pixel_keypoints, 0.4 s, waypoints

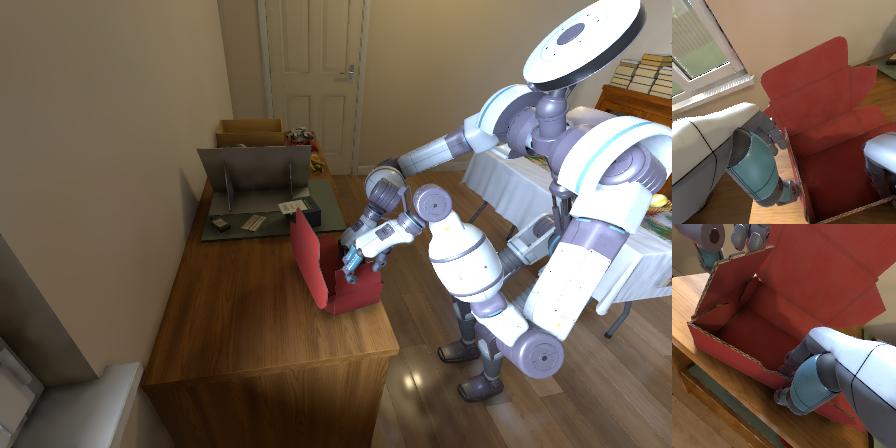R 64 130 1061, 5 81 59, -93 25 -26, 0, tips 22 45 153, 33 62 153, 6 64 152. L 76 122 854, -16 75 65, 89 -17 42, 57, tips 22 -19 153, 30 -96 154, 6 -96 155. Base. Camera 726, 4 -83 -56

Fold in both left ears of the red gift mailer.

R519518502522558503517561503t504531487i496484493m500494498 L557513431553570416535572431t500487500i500513500m500512500
